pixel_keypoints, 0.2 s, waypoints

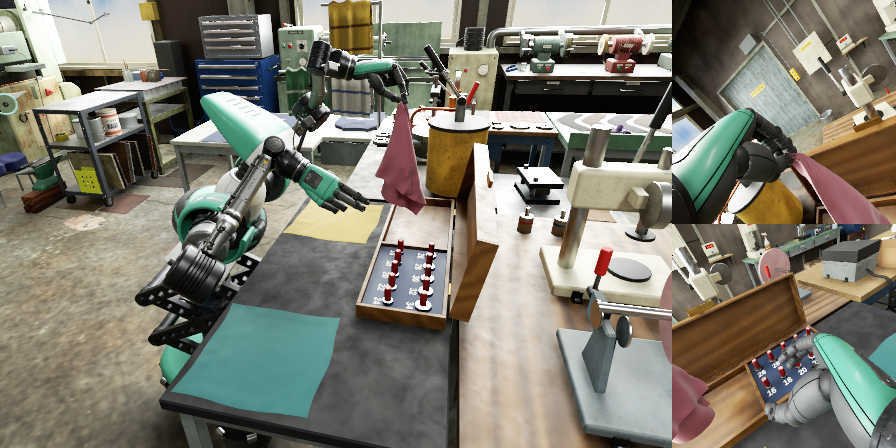R 47 -60 1008, 71 38 59, 44 41 -80, 55, tips 14 11 125, 23 81 126, 7 82 125, -10 40 66, -22 39 59. L 159 -305 1039, 60 71 37, -80 52 29, 0, tips 15 -46 123, 24 -53 126, 5 -50 124, -10 -43 56, -22 -42 51. Base. Camera 606, -3 -88 -47

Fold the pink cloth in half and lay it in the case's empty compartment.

R482427500510451503527471497t500500500i500500500m500500500r500500500l500499500 L536252500t502488495i497511496m500506497r500500500l500500500 B500500500
